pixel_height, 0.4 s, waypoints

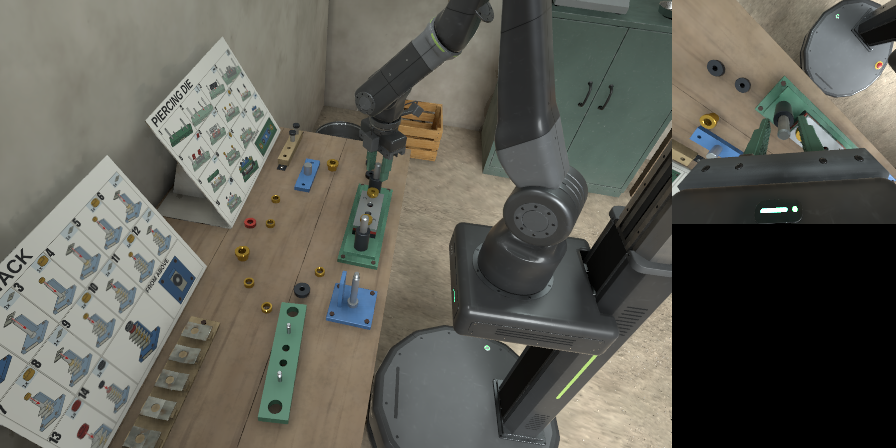R 142 681 882, 0 100 -1, 59 -1 -81, 39. Base. Camera 775, 4 70 71, 100 -6 0

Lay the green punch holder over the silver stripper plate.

R370169135500488500521 B500500500
